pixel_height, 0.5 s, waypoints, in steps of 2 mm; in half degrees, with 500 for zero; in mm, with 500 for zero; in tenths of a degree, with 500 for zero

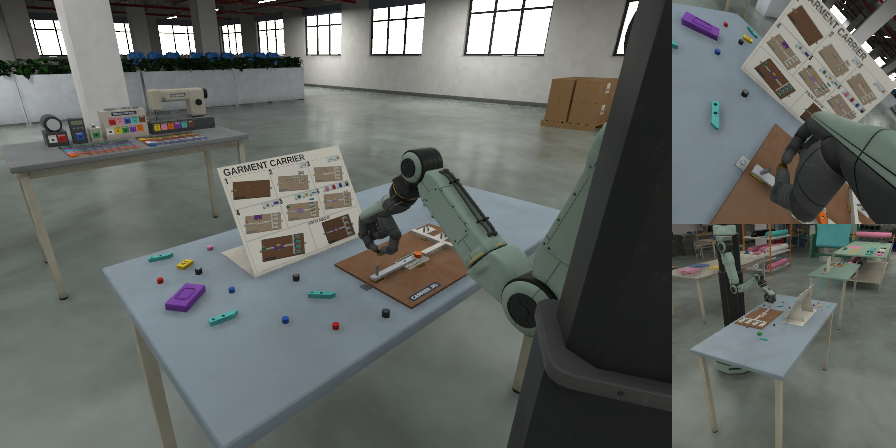R 109 455 876, 12 99 -2, -66 10 74, 3, tips 23 40 129, 24 69 131, 8 54 76, -14 52 67. Base. Camera 1387, 0 40 92, 100 0 0

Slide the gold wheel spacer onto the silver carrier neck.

R380251466500500500497t500511494i502490495m500500500r500500500 B491500502
